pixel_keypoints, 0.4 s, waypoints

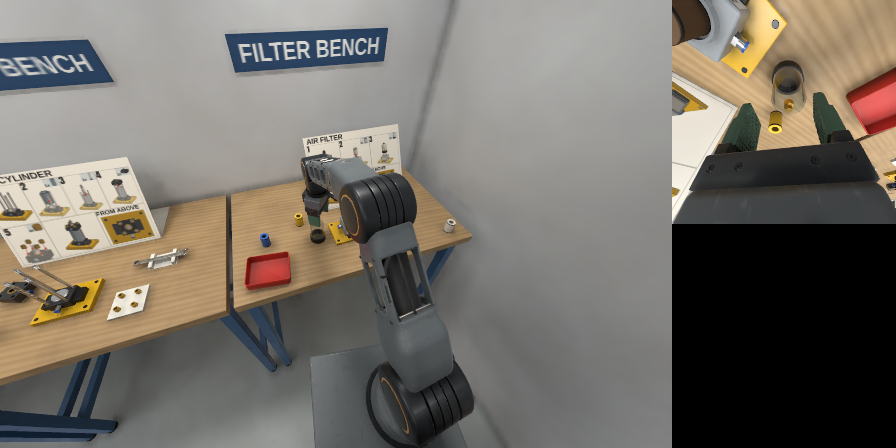R -59 -31 778, 0 69 72, -32 69 -66, 66. Camera 659, 0 -69 -72

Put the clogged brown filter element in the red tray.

R511429513521467492499477532
